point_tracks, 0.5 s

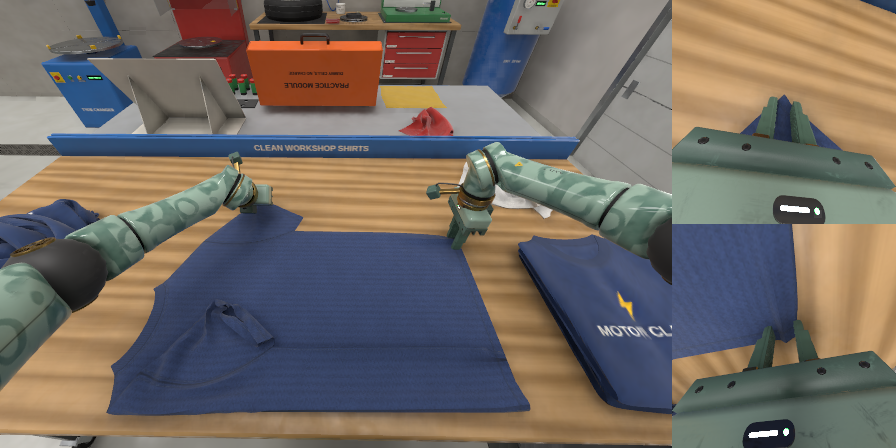R 293 37 660, 0 71 71, 0 -71 71, 28. L -217 -68 759, 0 3 100, 100 0 0, 20. Base. Head 0 46. Camera 1333, 0 -70 -72
0: (471.1, 201.0, 0.575)
1: (456.5, 245.5, 0.644)
2: (450.6, 231.1, 0.677)
10: (244.2, 193.0, 0.639)
11: (265.7, 199.0, 0.759)
12: (251.7, 199.0, 0.759)
base: (0.000, 0.000, 0.000)
head: (0.000, 0.799)

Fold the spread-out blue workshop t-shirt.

0: (471.8, 204.6, 0.573)
1: (455.8, 245.9, 0.647)
2: (452.2, 237.3, 0.667)
10: (245.0, 193.8, 0.642)
11: (263.9, 199.8, 0.762)
12: (254.3, 199.8, 0.762)
